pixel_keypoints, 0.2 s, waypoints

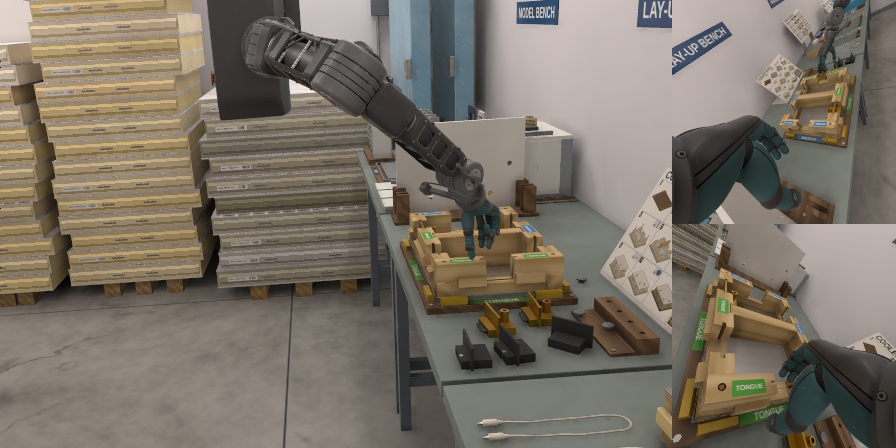R 317 52 1486, 11 95 29, 58 -30 76, 55, tips 15 12 124, 24 82 126, 7 82 125, -10 40 66. L 158 -320 2053, 6 95 30, -76 -15 64, 53, tips 15 -13 124, 23 -80 125, 6 -81 126, -10 -40 66. Base. Camera 657, -6 -95 -30

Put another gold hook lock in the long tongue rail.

R645462477636548483656535472t500500500i500500500m500500500r500499500 L549284500542342499559344501t500500500i500500500m500500500r500500500 B500500500
